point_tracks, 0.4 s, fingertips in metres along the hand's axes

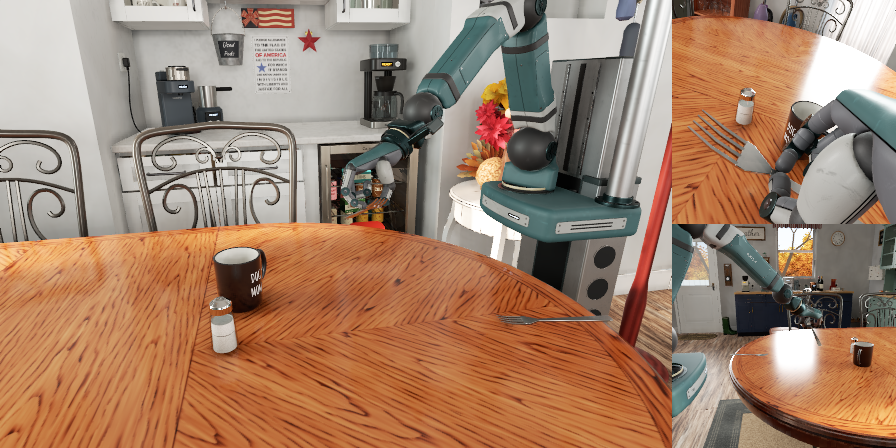R 53 -22 757, -3 98 -17, -99 -5 -14, 0, tips 18 36 106, 19 54 108, 6 43 65. Camera 395, -2 -94 -33
0: (365.7, 147.0, 0.778)
1: (370.3, 211.2, 0.758)
2: (359.3, 210.6, 0.756)
3 thumb: (0.018, 0.036, 0.106)
4 index: (0.019, 0.054, 0.108)
5 middle: (0.006, 0.043, 0.065)

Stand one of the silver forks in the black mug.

0: (328.2, 135.5, 0.787)
1: (322.4, 191.1, 0.734)
2: (311.1, 190.0, 0.737)
3 thumb: (0.018, 0.040, 0.104)
4 index: (0.020, 0.050, 0.106)
5 middle: (0.006, 0.044, 0.065)
